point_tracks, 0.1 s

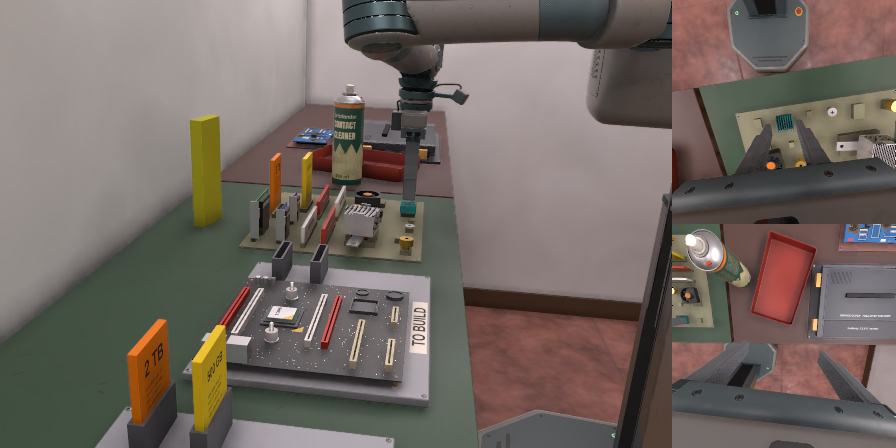R 242 -394 1593, -3 95 33, 27 -30 91, 128. L 149 -68 1302, -4 94 33, -15 32 -94, 45. Base. Camera 411, 3 -94 -33
0: (436.7, 13.3, 1.554)
1: (428.5, 66.6, 1.526)
2: (436.6, 61.9, 1.661)
10: (413.1, 131.0, 1.263)
11: (407.9, 194.1, 1.272)
12: (409.3, 185.4, 1.333)
base: (0.000, 0.000, 0.000)

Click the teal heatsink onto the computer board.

10: (413.1, 130.9, 1.262)
11: (408.1, 194.0, 1.271)
12: (409.3, 185.4, 1.332)
